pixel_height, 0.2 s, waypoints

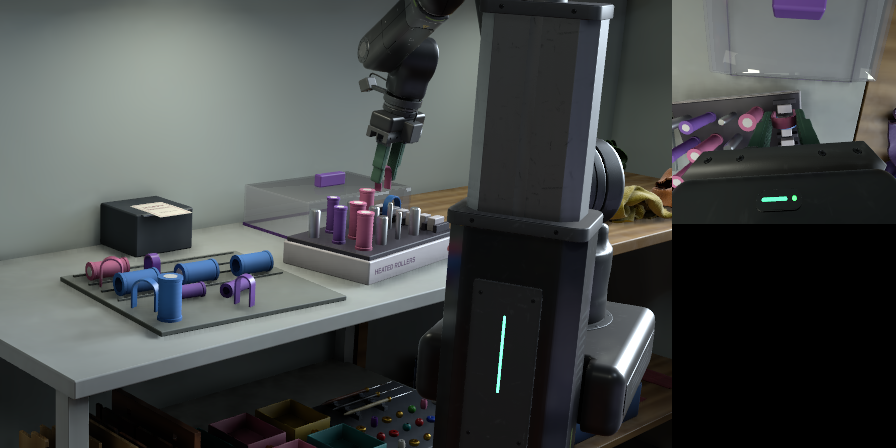R 110 384 2003, -16 98 13, 61 0 80, 33. Base. Camera 514, 1 23 97, 100 -6 0

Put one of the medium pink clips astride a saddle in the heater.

R382186106500500500468 B500500500
